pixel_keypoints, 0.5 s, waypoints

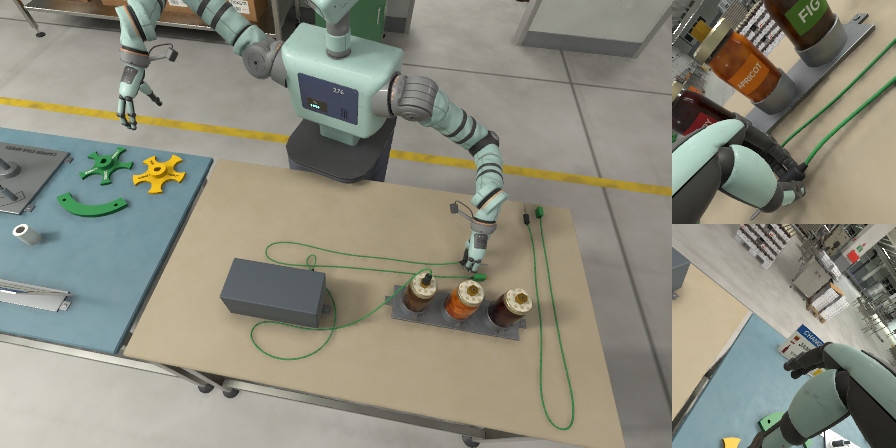R -484 -280 888, -1 55 84, -43 75 -50, 81, tips 13 -10 103, 18 89 104, 3 90 105. L 373 110 1001, -2 54 84, 10 -84 54, 11, tips 13 -27 104, 17 -51 105, 4 -51 105. Base. Camera 916, 1 -54 -84

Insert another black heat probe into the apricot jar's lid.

R287271500323318500296353500 L664510433633543426635553429t501487496i499509497m500505499 B500499500
